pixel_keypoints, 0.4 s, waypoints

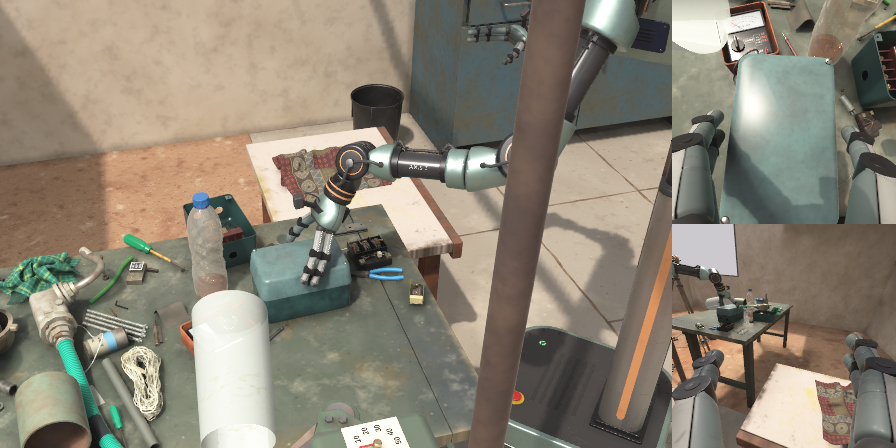R 413 -476 2142, -86 35 -37, -51 -59 62, 126, tips 0 -75 146, 12 74 147, -12 74 147. L -71 66 1591, -48 80 36, -31 -54 78, 126, tips 0 72 146, 12 -72 147, -12 -73 147. Camera 1842, 0 -82 -58

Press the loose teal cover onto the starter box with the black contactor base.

R685219500 L499448488461493487480552489t500499500i500501500m500503501
